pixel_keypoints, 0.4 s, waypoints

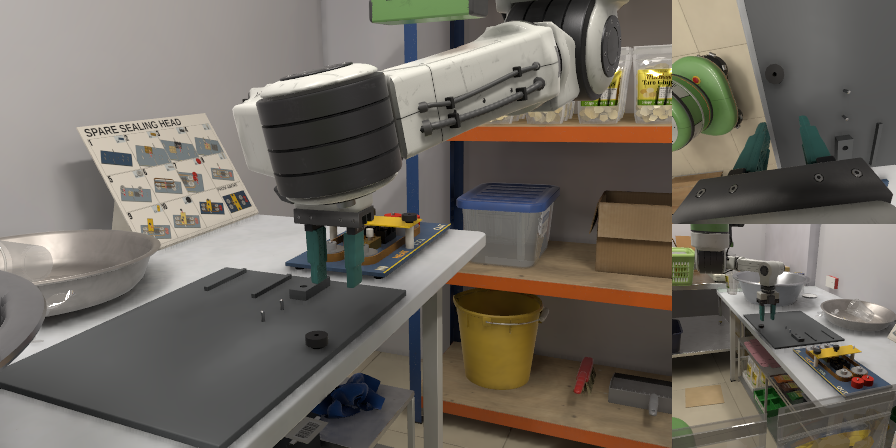R 1 68 856, 4 97 23, -90 -7 44, 42. Base. Camera 348, -4 -97 -23

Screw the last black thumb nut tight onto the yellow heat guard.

R478474432506614441458612425
